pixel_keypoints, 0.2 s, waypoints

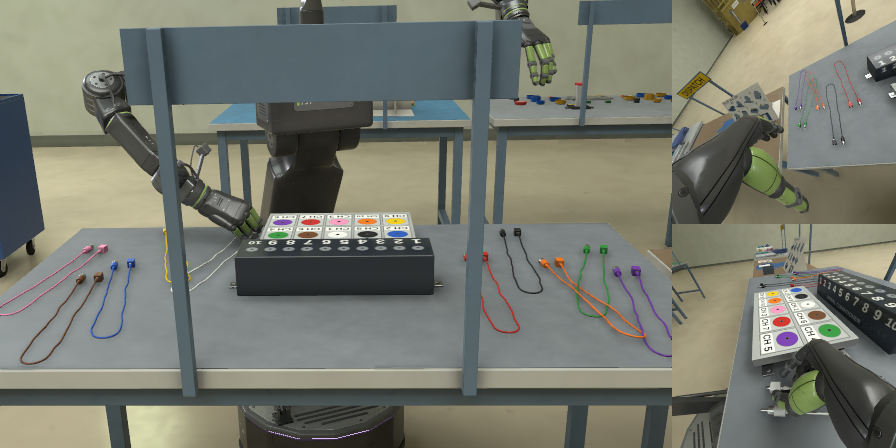R -197 9 1612, 34 54 77, 87 14 -48, 11, tips 15 28 124, 15 65 125, 6 43 75, -10 40 66, -21 39 60. L 436 -342 1623, 2 95 31, -36 -28 89, 96, tips 15 12 123, 21 -106 124, 4 -106 125, -13 -107 122, -28 -104 102. Base. Camera 530, -2 -95 -31

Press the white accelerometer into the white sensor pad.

R392466507411509506421511506t500500500i500501500m500500499r500500500l500500500 L687201500670277500699284500 B500500500
